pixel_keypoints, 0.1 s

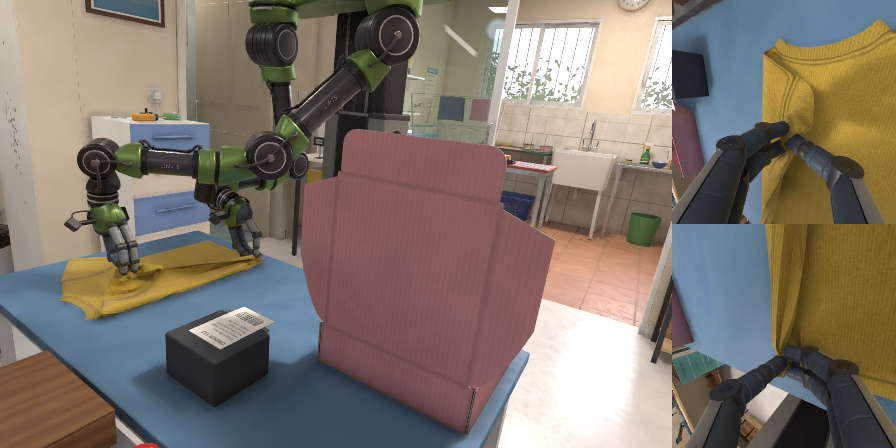R -218 76 1132, 39 92 -8, -71 36 61, 0, tips 0 -5 145, 12 8 145, -12 8 146. L -447 93 912, 40 91 -8, -68 35 64, 0, tips 0 9 144, 12 -3 146, -12 -2 147. Base. Camera 1188, 8 -96 -28

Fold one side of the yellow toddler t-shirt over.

R400482504419541502415544502t500529480i500477488m500477487 L269494515287570512290566511t500471482i500522487m500526484 B500500500
